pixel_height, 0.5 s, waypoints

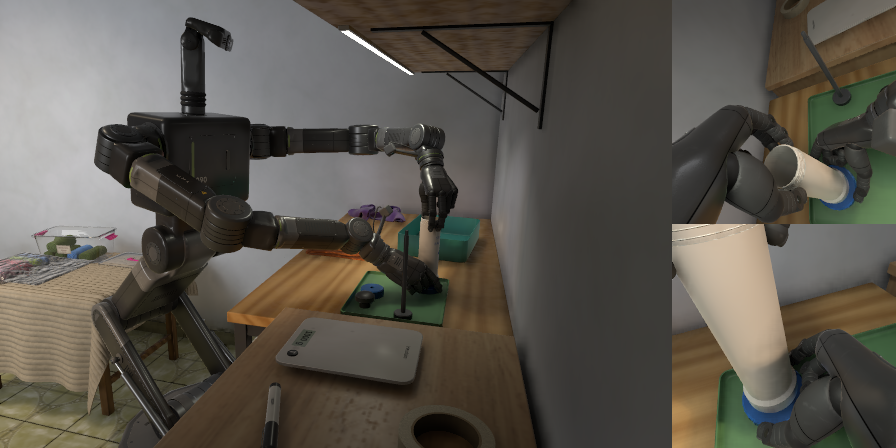R 224 417 1082, 51 72 47, 68 0 -74, 44, tips 16 7 125, 16 87 126, 6 45 63, -10 43 56, -22 42 51. L 231 262 1088, -1 100 0, -15 0 99, 43, tips 16 -17 124, 24 -75 125, 6 -76 125, -10 -42 57, -22 -41 52. Base. Camera 437, 0 24 97, 100 -1 0

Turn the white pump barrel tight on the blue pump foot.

R424284019499500501486t501530496i501470496m500500500r500500500l500500500 L429222176500501499511t500507500i500493500m500494500r500500503l500500503
